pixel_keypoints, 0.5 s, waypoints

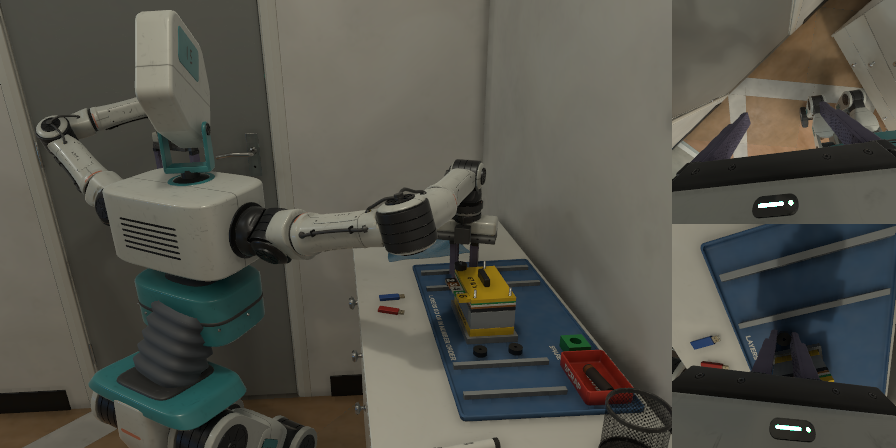R 283 139 1185, 6 93 37, 93 8 -35, 25. L -460 -110 1592, 6 93 37, 85 14 -50, 128. Base. Camera 610, -6 -93 -37

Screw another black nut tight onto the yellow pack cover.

R628469477620550463632544491 L340385500 B500500500
